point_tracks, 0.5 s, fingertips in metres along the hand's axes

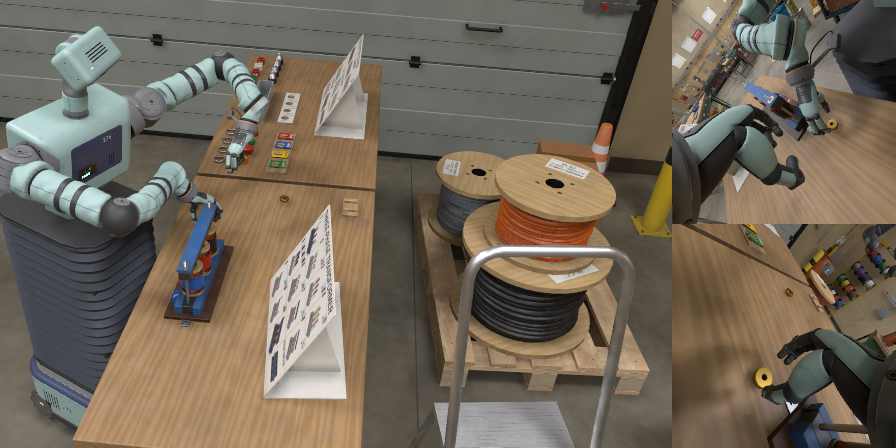R -393 -13 2090, -6 81 58, 90 -21 38, 42, tips 12 12 105, 20 67 105, 5 67 105. L -297 -161 2063, -6 81 58, 33 -53 78, 21, tips 14 -16 91, 14 -63 91, 6 -37 62. Base. Camera 2085, 6 -82 -58
0: (202.3, 184.8, 2.021)
1: (194.3, 220.7, 2.078)
2: (214.5, 216.4, 2.102)
3 thumb: (0.012, 0.012, 0.105)
4 index: (0.020, 0.067, 0.105)
5 middle: (0.005, 0.067, 0.105)
10: (234.1, 132.8, 1.994)
11: (237.9, 165.6, 2.079)
12: (231.8, 172.0, 2.047)
13 thumb: (0.014, -0.016, 0.091)
14 index: (0.014, -0.063, 0.091)
15 middle: (0.006, -0.037, 0.062)
base: (0.000, 0.000, 0.000)

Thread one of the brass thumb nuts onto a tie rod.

0: (203.0, 193.9, 2.039)
1: (195.1, 229.2, 2.097)
2: (215.0, 224.9, 2.121)
3 thumb: (0.013, 0.012, 0.105)
4 index: (0.020, 0.066, 0.105)
5 middle: (0.005, 0.067, 0.104)
10: (234.1, 132.9, 1.994)
11: (238.0, 165.5, 2.079)
12: (231.8, 172.0, 2.047)
14 index: (0.013, -0.063, 0.091)
